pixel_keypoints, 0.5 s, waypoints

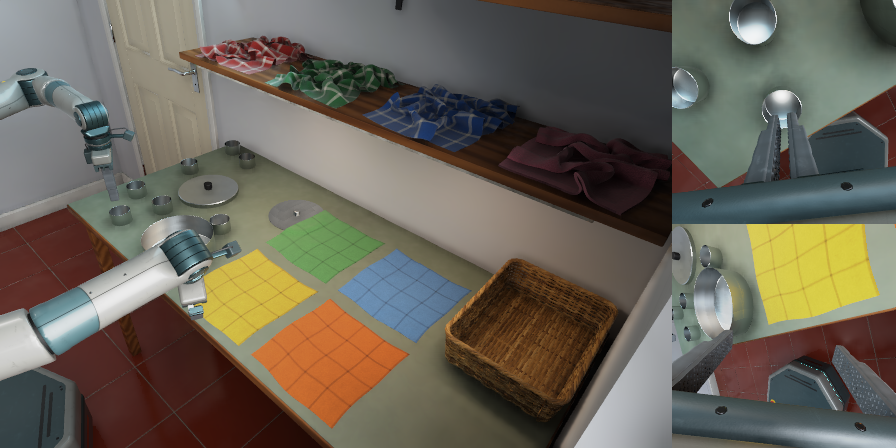R -317 133 1000, -25 31 92, 25 94 -25, 128. L -685 -89 1407, -4 81 58, 38 55 -74, 10. Base. Camera 1647, 4 -81 -58

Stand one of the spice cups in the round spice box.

R353571500 L276436534286489530285480534
